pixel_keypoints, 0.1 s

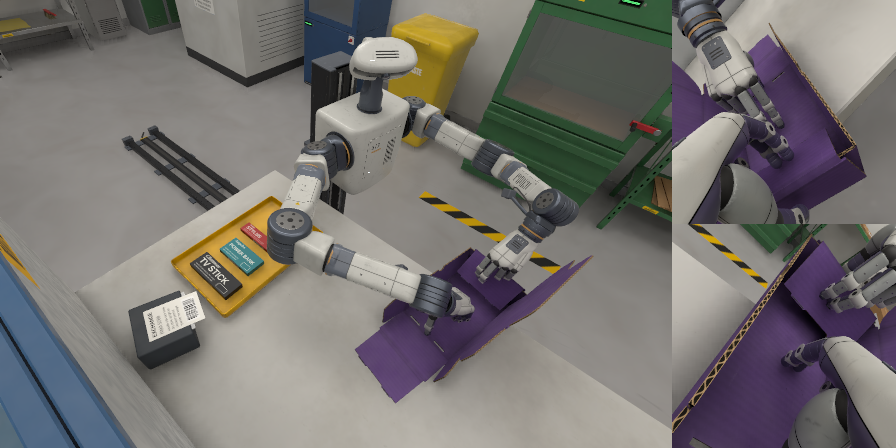R 272 239 847, 5 76 65, 80 -42 43, 96, tips 16 -11 122, 24 102 125, 6 107 126, -10 40 66, -21 39 60. L 407 124 891, -5 65 76, 80 -43 42, 44, tips 15 -18 124, 24 -76 125, 7 -77 126, -10 -40 66, -22 -39 59. Base. Camera 1663, 8 -66 -74

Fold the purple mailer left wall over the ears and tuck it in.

R618587477594652479623617478t503503501i501488503m500501499r500499500l500500500 L671528500657561499645577502t500500500i500500500m499502499r500500499l500500500 B500500500
